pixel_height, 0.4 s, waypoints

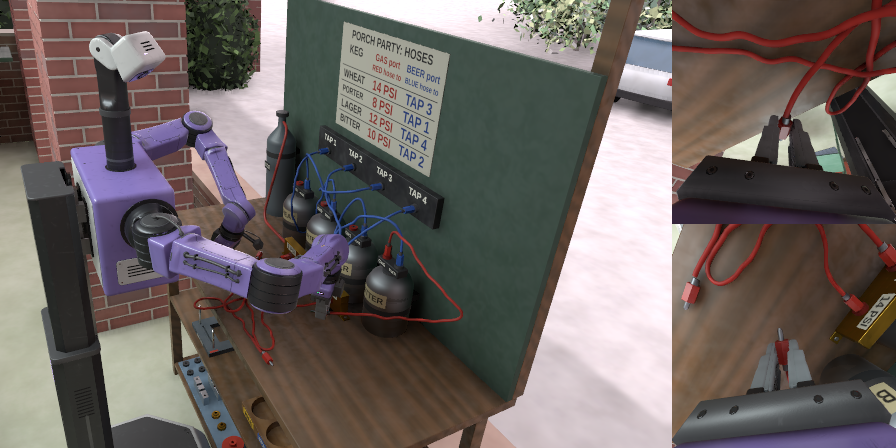R 33 885 1217, -3 99 14, 27 -13 95, 16. L -288 909 1450, -32 94 10, -30 0 -95, 18. Base. Camera 984, 4 45 89, 100 -8 0

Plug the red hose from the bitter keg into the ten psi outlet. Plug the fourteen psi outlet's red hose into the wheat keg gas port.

R307291102506564506484 L212243088500500500482 B500500500
